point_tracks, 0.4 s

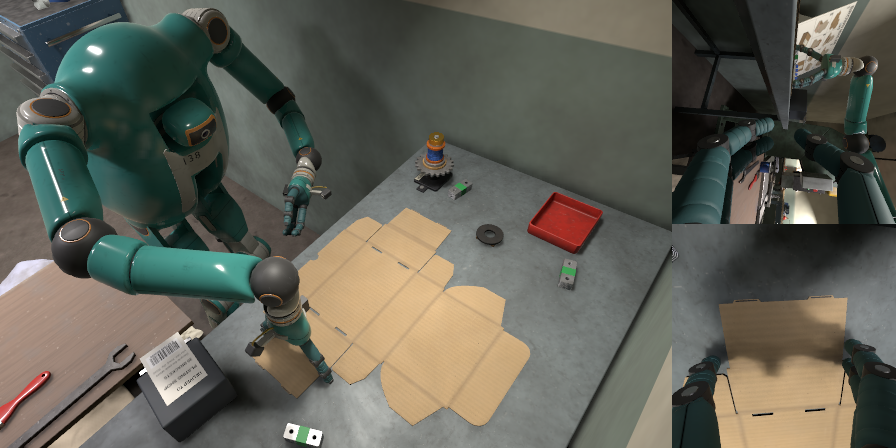R -74 237 820, 7 65 75, -74 -47 48, 126, tips 0 -79 144, 12 74 147, -12 74 147. L -114 5 1069, -17 78 -61, -10 -63 -77, 22, tips 0 20 145, 12 -19 147, -12 -19 147. Base. Camera 1614, -10 -68 -72
0: (286.0, 318.1, 0.730)
1: (324.3, 374.1, 0.785)
2: (269.7, 326.7, 0.855)
3: (0.000, -0.079, 0.144)
4: (0.012, 0.074, 0.147)
5: (-0.012, 0.074, 0.147)
10: (299.0, 189.2, 1.142)
11: (286.8, 219.4, 1.053)
12: (289.9, 230.2, 1.085)
13: (0.000, 0.020, 0.145)
14: (0.012, -0.019, 0.147)
15: (-0.012, -0.019, 0.147)
base: (0.000, 0.000, 0.000)

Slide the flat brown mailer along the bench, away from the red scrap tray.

0: (279.2, 316.6, 0.742)
1: (318.1, 370.3, 0.796)
2: (267.5, 329.9, 0.863)
3: (0.000, -0.069, 0.148)
4: (0.012, 0.069, 0.149)
5: (-0.012, 0.069, 0.148)
10: (299.0, 189.3, 1.142)
11: (286.8, 219.5, 1.052)
12: (290.0, 230.3, 1.085)
